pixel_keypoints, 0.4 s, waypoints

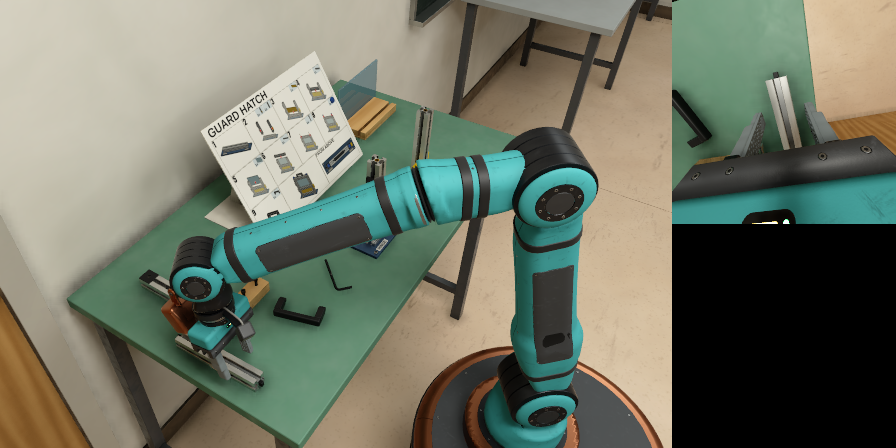R -183 246 1091, 15 78 61, -52 59 -62, 56. Camera 977, 0 -73 -68

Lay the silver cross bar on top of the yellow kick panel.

R384645517414690516388734516
